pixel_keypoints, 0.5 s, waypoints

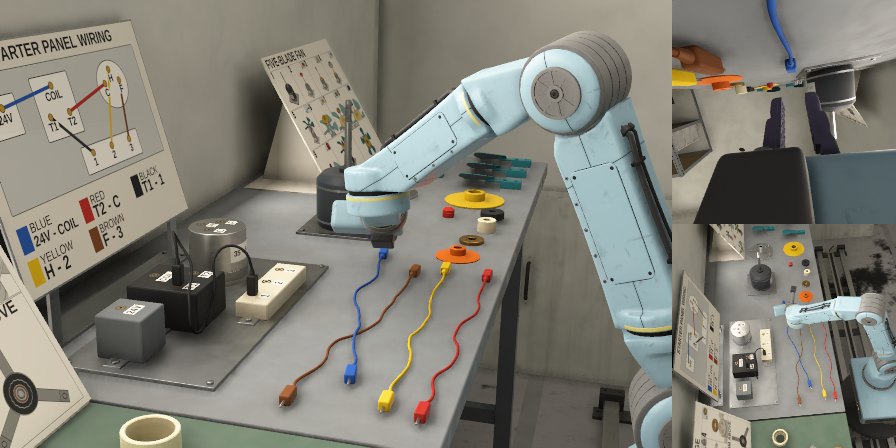R 81 14 1421, 13 32 94, -99 -5 16, 22. Base. Camera 481, 0 -96 -29

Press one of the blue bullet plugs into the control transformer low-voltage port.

R545479505565518504538516504 B500500500
